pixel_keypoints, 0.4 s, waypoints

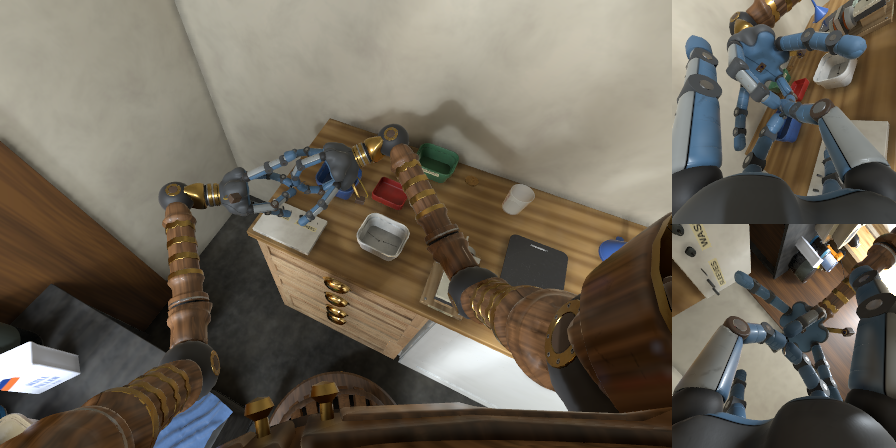R -109 -104 895, -90 38 21, -36 -41 -84, 1, tips 0 -10 162, 116 0 177, 0 11 162, -116 0 177. L -127 -98 896, 96 -12 27, 24 83 -50, 6, tips 0 13 178, 123 0 175, 0 -13 178, -122 0 174. Base. Head -13 58. Camera 910, 0 -52 -85

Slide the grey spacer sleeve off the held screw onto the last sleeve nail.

R495416501458445497455442505t500504497i500500500m500493496r500500500 L408451500453448502452441498t500487492i504500497m499518489r503500501 E500500
